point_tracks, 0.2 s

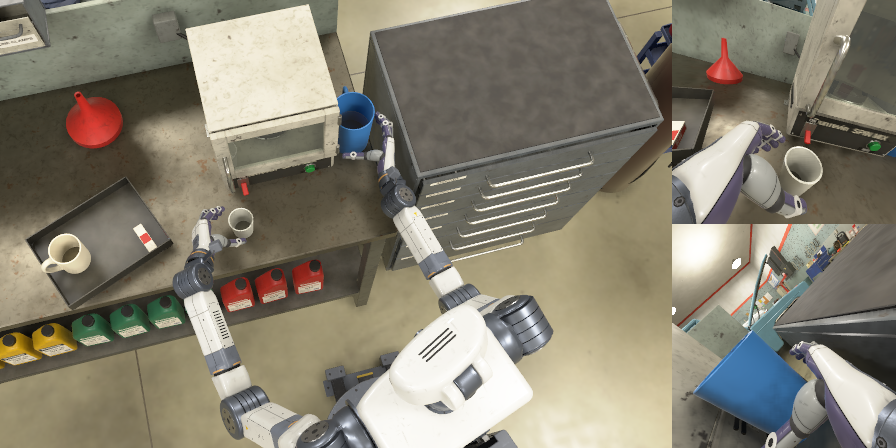R 64 -242 1929, -81 -51 30, 59 -76 29, 96, tips 15 -28 114, 21 122 114, 4 123 115, -12 123 111, -29 119 90. L -269 5 1822, 60 -20 78, 60 75 -26, 86, tips 15 3 124, 21 -97 125, 4 -97 125, -12 -98 121, -27 -98 106. Base. Camera 1794, 3 -34 -94
0: (395.8, 154.7, 1.892)
1: (346.3, 149.0, 1.912)
2: (371.1, 118.1, 1.945)
3: (0.015, -0.028, 0.114)
4: (0.021, 0.122, 0.114)
5: (0.004, 0.123, 0.115)
6: (-0.012, 0.123, 0.111)
7: (-0.029, 0.119, 0.090)
10: (194.2, 235.3, 1.729)
11: (241.2, 240.8, 1.808)
12: (217.9, 209.4, 1.836)
13: (0.015, 0.003, 0.124)
14: (0.021, -0.097, 0.125)
15: (0.004, -0.097, 0.125)
16: (-0.012, -0.098, 0.121)
17: (-0.027, -0.098, 0.106)
base: (0.000, 0.000, 0.000)

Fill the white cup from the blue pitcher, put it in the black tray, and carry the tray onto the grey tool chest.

0: (392.5, 150.5, 1.899)
1: (343.2, 144.9, 1.919)
2: (368.1, 114.2, 1.953)
3: (0.015, -0.026, 0.116)
4: (0.021, 0.118, 0.117)
5: (0.004, 0.119, 0.118)
6: (-0.012, 0.120, 0.114)
7: (-0.028, 0.116, 0.093)
10: (200.5, 233.5, 1.745)
11: (246.0, 238.0, 1.825)
12: (224.5, 209.1, 1.851)
13: (0.015, -0.004, 0.125)
14: (0.021, -0.093, 0.126)
15: (0.004, -0.095, 0.125)
16: (-0.012, -0.096, 0.121)
17: (-0.027, -0.096, 0.107)
